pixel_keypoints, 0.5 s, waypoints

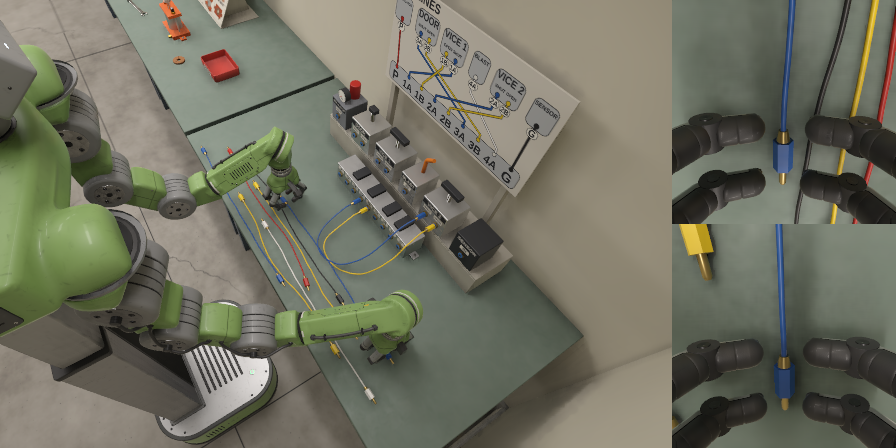R 125 316 1016, -2 54 84, 86 -43 29, 21, tips 19 -18 131, 18 19 131, -18 19 130, -18 -19 131. L -159 -75 1258, -2 54 84, -81 49 -33, 21, tips 18 19 130, 18 -18 131, -18 -19 130, -18 18 130. Base. Camera 1049, 2 -54 -84

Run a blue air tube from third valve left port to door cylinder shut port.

R551666528538693525553679526t500500500i500500500m500499501r500500501 L447438524445476522455467522t500500500i500500499m500500500r500500500 B500500500
